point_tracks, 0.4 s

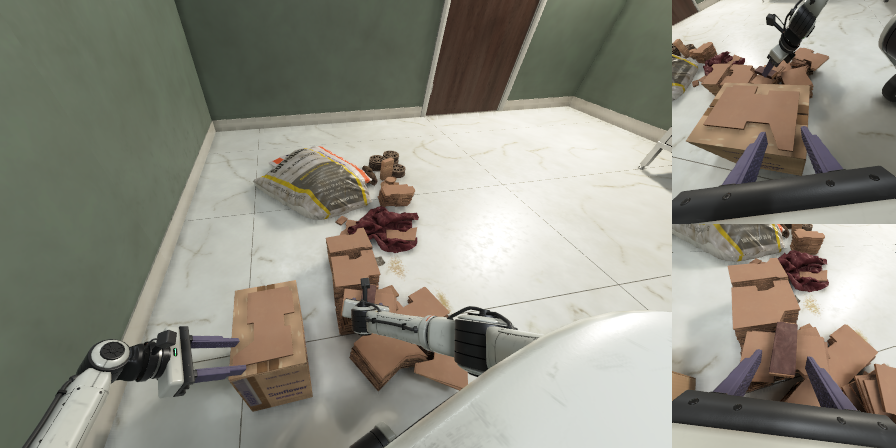R 106 275 916, 14 15 98, 98 15 -17, 80. L -246 324 657, 63 30 72, 47 59 -66, 62. Head -30 42. Camera 990, 0 -74 -67
0: (364.9, 309.1, 0.798)
1: (351.7, 300.4, 0.924)
2: (380.8, 306.2, 0.907)
10: (184.5, 357.8, 0.571)
11: (238.7, 371.0, 0.630)
12: (231.4, 340.2, 0.684)
head: (-0.523, 0.734)

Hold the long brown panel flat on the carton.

0: (365.0, 310.2, 0.817)
1: (351.7, 301.7, 0.943)
2: (380.3, 307.1, 0.927)
10: (190.3, 358.7, 0.582)
11: (243.1, 371.5, 0.641)
12: (235.5, 341.3, 0.695)
